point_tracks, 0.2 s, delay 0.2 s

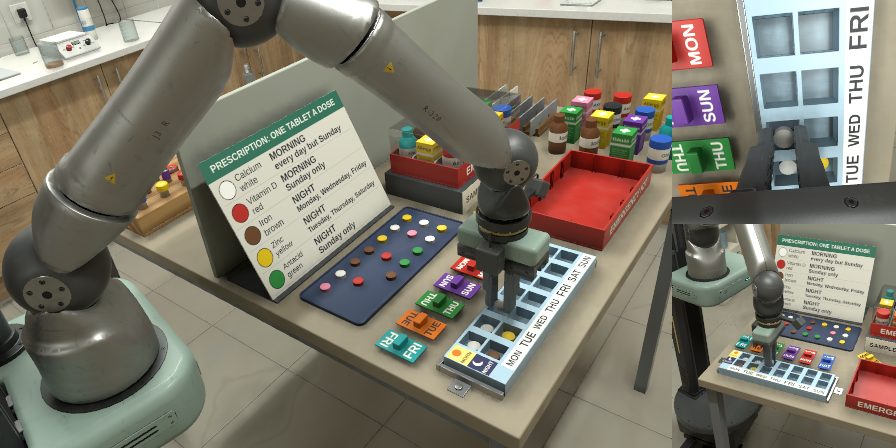R 235 109 815, 13 84 53, 76 26 -60, 17. Camera 1412, -13 -84 -53
0: (501.7, 229.1, 0.752)
1: (487.7, 294.5, 0.826)
2: (511.5, 303.3, 0.804)

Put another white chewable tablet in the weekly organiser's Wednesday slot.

0: (501.5, 229.0, 0.752)
1: (483.7, 292.9, 0.830)
2: (515.6, 304.7, 0.801)
